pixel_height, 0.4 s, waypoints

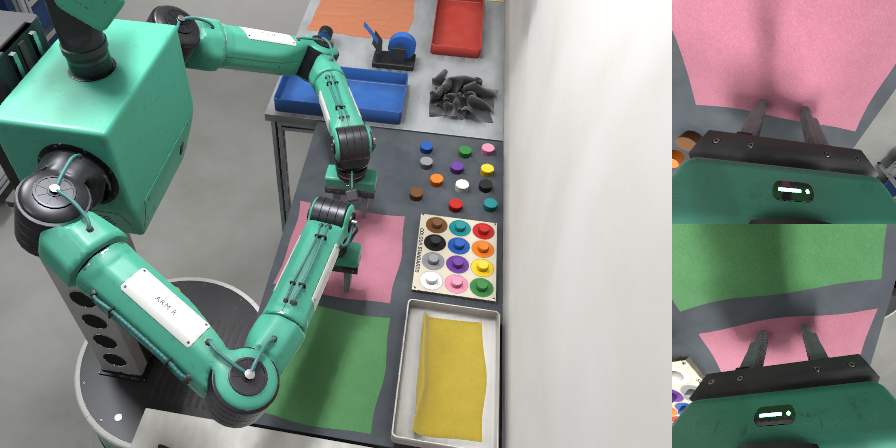R -12 1078 784, 0 100 0, -98 0 18, 50. L 30 1078 993, 0 100 0, -98 0 18, 50. Base. Camera 1092, 0 75 66, 100 0 0

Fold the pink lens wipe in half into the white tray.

R332283012500500500499 L350211013 B500500500
